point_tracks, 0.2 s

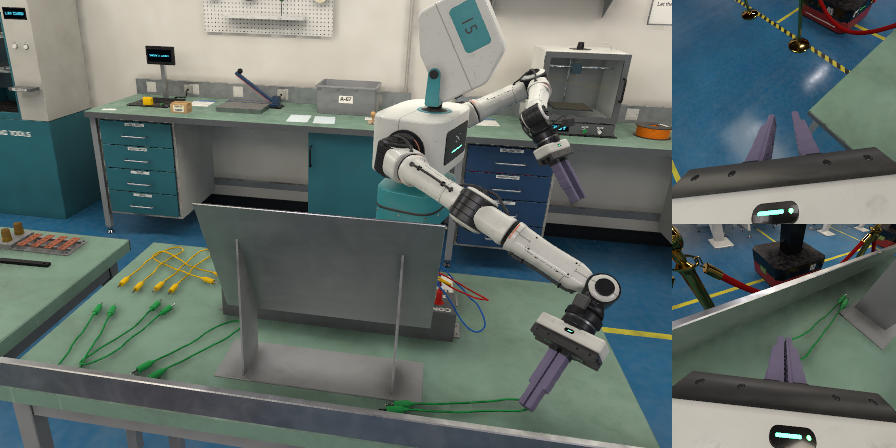R 358 330 1009, -61 77 -20, -62 -31 72, 2. L 680 -77 1535, 41 90 -13, -72 23 -65, 30. Base. Camera 725, 3 -92 -39
0: (562.0, 348.4, 1.033)
1: (533.1, 404.2, 1.001)
2: (522.6, 397.6, 1.017)
10: (556.1, 157.9, 1.550)
11: (571.9, 197.4, 1.518)
12: (579.6, 193.8, 1.551)
base: (0.000, 0.000, 0.000)

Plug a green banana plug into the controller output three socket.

0: (576.7, 340.2, 1.057)
1: (551.8, 395.8, 1.022)
2: (541.6, 390.3, 1.036)
10: (556.2, 157.9, 1.550)
11: (572.0, 197.4, 1.518)
12: (579.7, 193.9, 1.551)
